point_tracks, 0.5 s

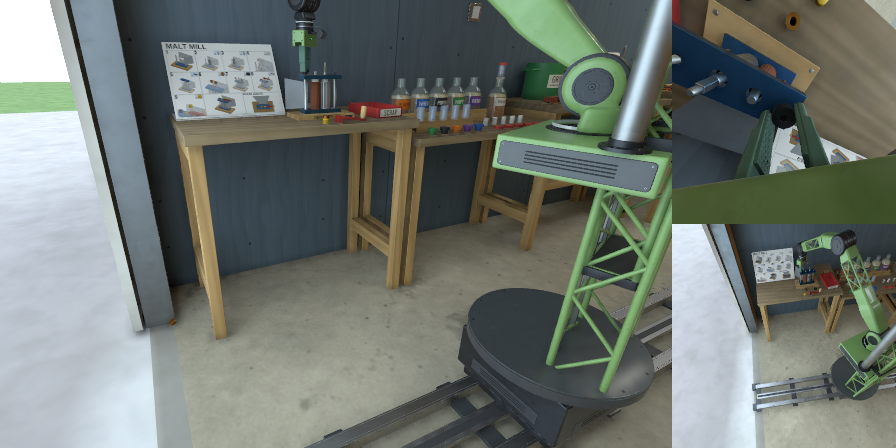R -115 -570 1433, -2 92 40, -35 37 -86, 27. Base. Camera 1018, 1 -92 -40
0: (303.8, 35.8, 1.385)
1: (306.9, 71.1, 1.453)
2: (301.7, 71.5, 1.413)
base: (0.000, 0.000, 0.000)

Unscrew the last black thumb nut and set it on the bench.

0: (303.5, 35.2, 1.384)
1: (303.4, 70.6, 1.441)
2: (305.2, 70.8, 1.424)
